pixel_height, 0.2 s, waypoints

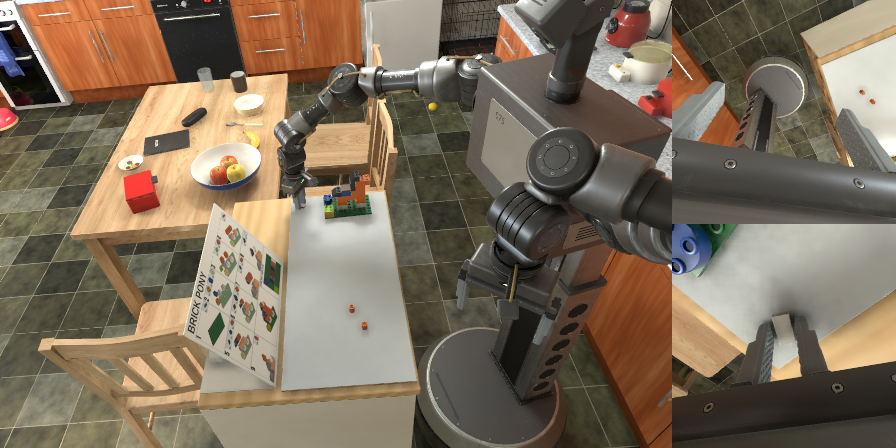R -210 1056 1205, 0 100 0, -45 0 -89, 23. L 204 616 410, 0 100 0, -82 0 57, 110. Base. Camera 1078, -6 69 72, 100 8 0

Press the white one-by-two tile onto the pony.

R299202025500499500507 L499316462 B500500500
